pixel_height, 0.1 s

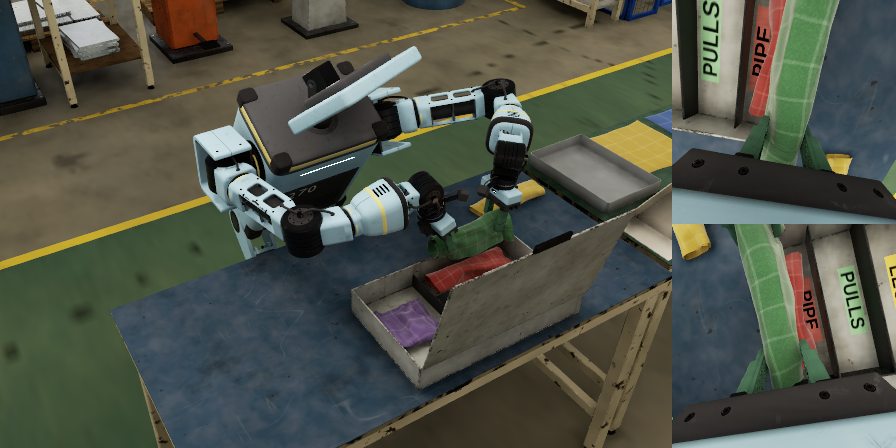R 272 1146 1425, 32 93 20, 50 1 -86, 42. L 415 1146 1509, -7 100 -3, -48 -1 87, 40. Base. Camera 1272, -1 61 80, 100 1 0

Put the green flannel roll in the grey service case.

R447245124499502499490 L495225125500500500490 B500500500
